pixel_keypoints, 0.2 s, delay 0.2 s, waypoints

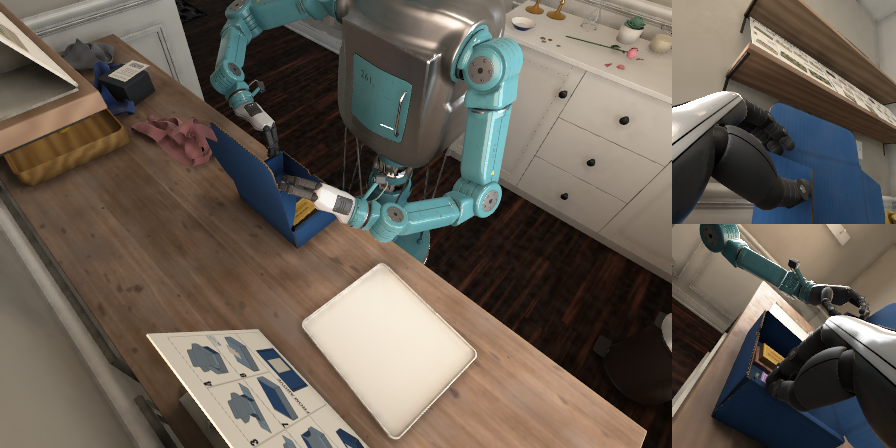R -173 -198 1006, 20 80 56, 58 36 -73, 0, tips 15 45 123, 22 52 126, 5 46 124. L -92 -85 778, -86 -32 39, 40 5 92, 38, tips 15 -19 124, 21 -69 125, 4 -75 125. Base. Camera 1575, 3 -60 -80

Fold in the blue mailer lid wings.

R423329503436391504439394504t501502500i498490497m500500500 L504464495463443496449436504t500498500i500500500m500504500 B500500500
